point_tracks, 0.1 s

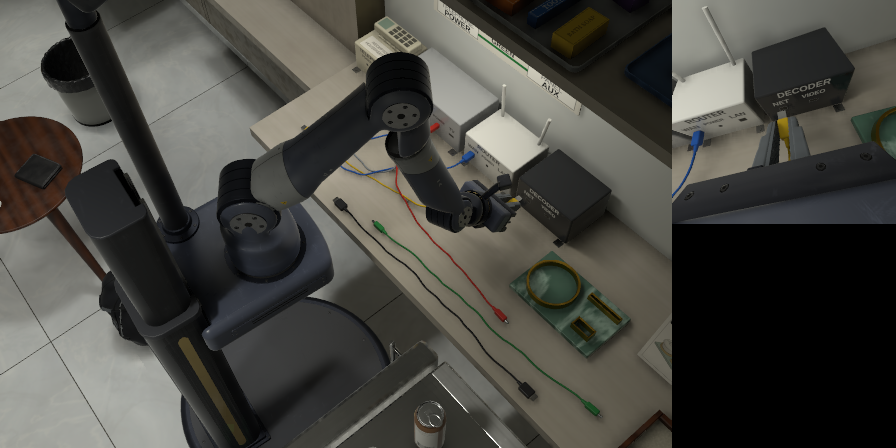R 361 -43 1595, 67 -8 73, 61 63 -49, 15. Camera 1418, -9 -55 -83
0: (478.0, 206.0, 1.507)
1: (503.2, 197.1, 1.603)
2: (515.2, 207.3, 1.586)

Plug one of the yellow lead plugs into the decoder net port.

0: (478.1, 206.9, 1.513)
1: (505.7, 200.2, 1.606)
2: (512.6, 206.1, 1.596)
